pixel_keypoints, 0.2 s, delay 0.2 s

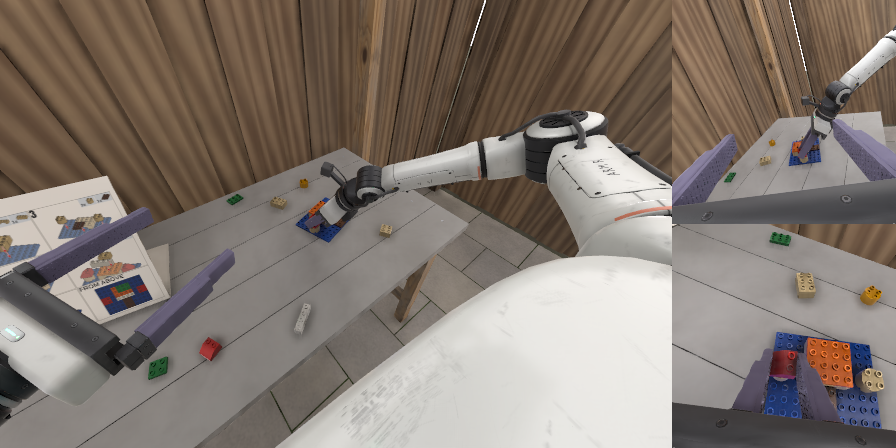R -64 -13 727, -53 28 80, 56 -59 58, 31. L -202 20 323, 39 -56 73, 90 39 -18, 128. Base. Camera 560, 0 -70 -72

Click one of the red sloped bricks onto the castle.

R499476507474502512482490504 L239635500 B500500500
